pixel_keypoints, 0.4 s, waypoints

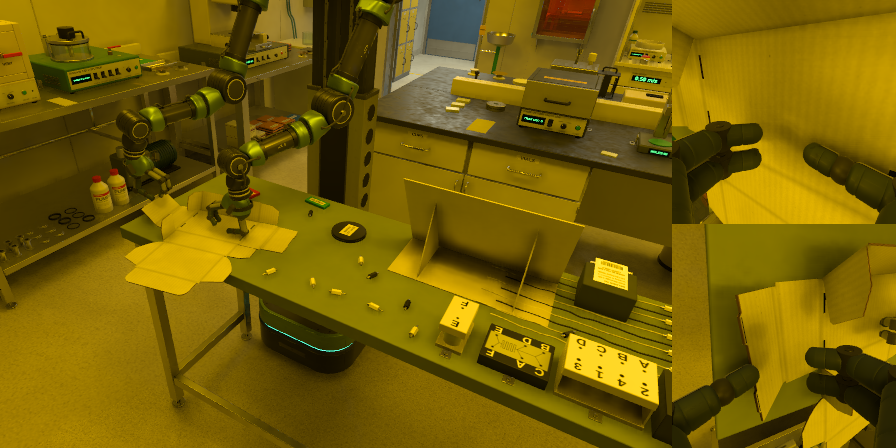R -557 -82 1430, 42 84 33, 85 -24 -47, 36, tips 0 -28 130, 12 25 130, -12 25 130. L -348 14 1380, -54 60 59, 76 65 2, 31, tips 0 23 126, 12 -25 130, -12 -25 130. Base. Camera 1608, 4 -85 -52

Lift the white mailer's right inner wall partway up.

R305411499321464498331458501t500509498i500500500m500500500 L405476512398523513379498511t500526509i500500500m500500500 B500500500
